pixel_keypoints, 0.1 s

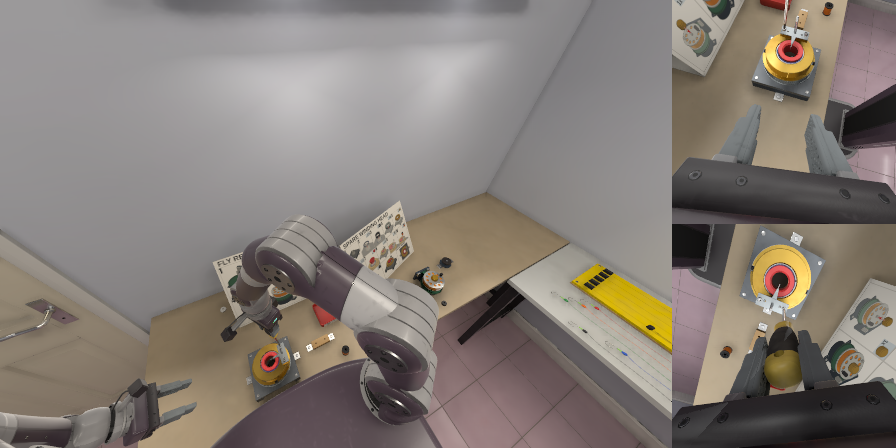R -199 310 669, 0 72 69, -87 -34 35, 32. L -392 454 590, 55 23 80, 56 61 -56, 50. Base. Camera 941, 0 -73 -69

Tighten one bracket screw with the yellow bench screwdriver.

R425625506435657510432648502 L293786500 B500500500
